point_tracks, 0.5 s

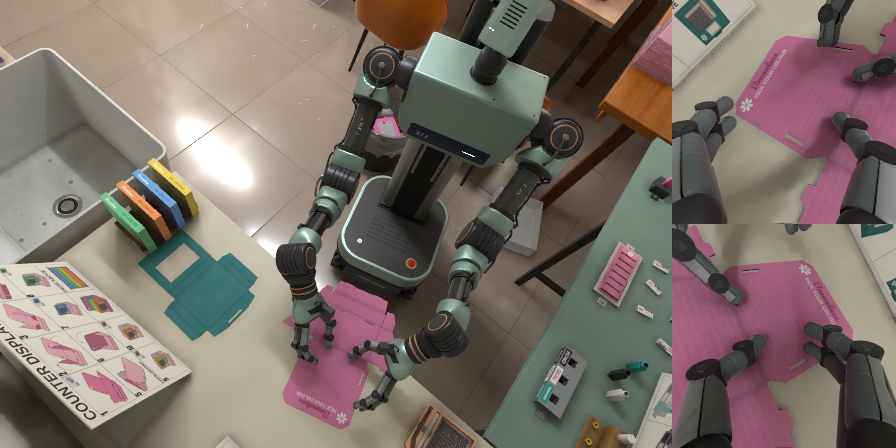R -39 296 988, 21 94 28, -66 34 -67, 38, tips 0 -27 145, 12 28 146, -12 28 146. L 49 352 958, -78 52 35, -13 -68 72, 104, tips 0 61 145, 12 -60 147, -12 -60 147. Base. Camera 1039, 12 -45 -89
0: (307.1, 303.7, 0.955)
1: (327.0, 342.2, 1.008)
2: (309.9, 355.8, 0.968)
3: (0.000, -0.027, 0.145)
4: (0.012, 0.028, 0.146)
5: (-0.012, 0.028, 0.146)
10: (400.3, 356.0, 0.916)
11: (352.1, 353.1, 1.003)
12: (361.4, 404.7, 0.913)
13: (0.000, 0.061, 0.145)
14: (0.012, -0.060, 0.147)
15: (-0.012, -0.060, 0.147)
base: (0.000, 0.000, 0.000)

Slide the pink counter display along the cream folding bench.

0: (307.5, 299.7, 0.963)
1: (327.6, 337.6, 1.017)
2: (309.6, 351.8, 0.976)
3: (0.000, -0.032, 0.146)
10: (396.9, 357.7, 0.918)
11: (349.3, 354.6, 1.006)
12: (358.2, 406.7, 0.915)
13: (0.000, 0.062, 0.146)
14: (0.012, -0.061, 0.146)
15: (-0.012, -0.061, 0.146)
